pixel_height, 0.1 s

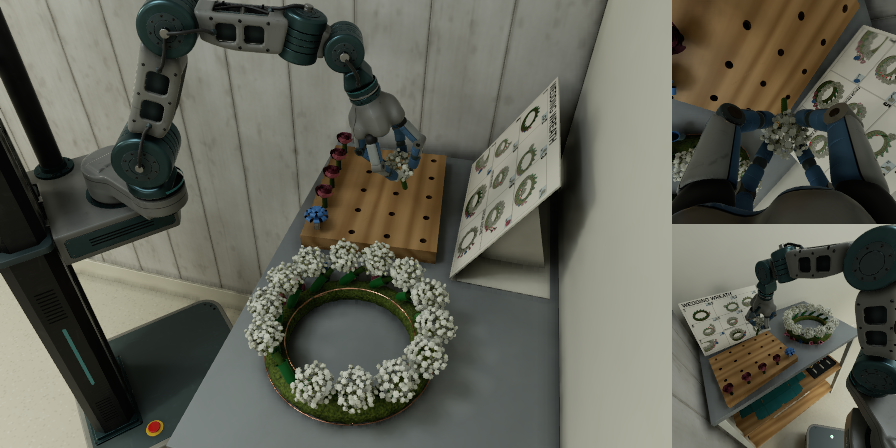R 108 608 905, 39 92 0, 84 -36 -40, 44, tips 0 -30 156, 32 0 157, 0 34 157, -31 0 156. Base. Camera 796, -1 65 76, 100 2 0

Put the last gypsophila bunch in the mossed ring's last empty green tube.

R388169189507518500485t500514494i476500490m500478491r519500492 B500500500
